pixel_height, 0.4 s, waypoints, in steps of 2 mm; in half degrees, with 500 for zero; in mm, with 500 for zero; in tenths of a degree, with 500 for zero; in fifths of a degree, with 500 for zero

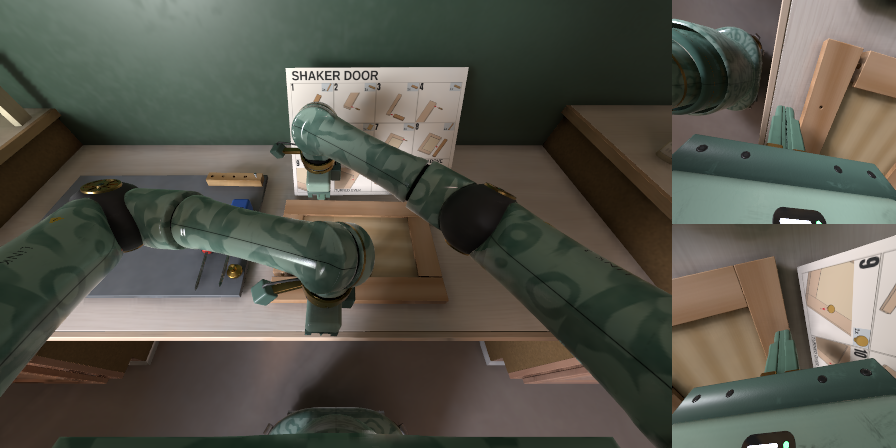R -36 450 433, -1 98 20, 0 -20 98, 0. L -31 456 146, -14 99 1, 1 -1 100, 0. Base. Head 0 53. Camera 1270, 0 80 60, 100 0 0

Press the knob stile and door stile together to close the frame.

R320193411 L318312407500500500505 B510576498
